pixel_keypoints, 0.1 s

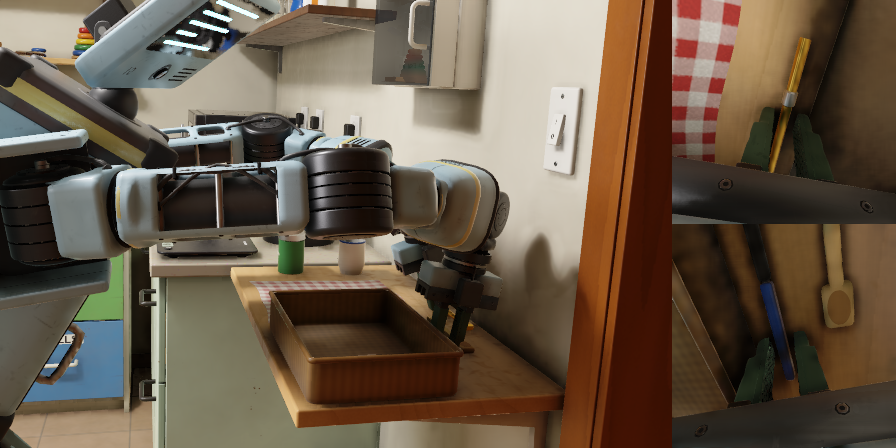R 156 182 1076, -22 97 13, 94 18 29, 20. L 185 136 1320, 27 93 25, 93 -32 18, 19. Base. Camera 381, 5 -98 -18

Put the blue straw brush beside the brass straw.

R625568500594682501616687500 L585521501611609500594618501 B500500500
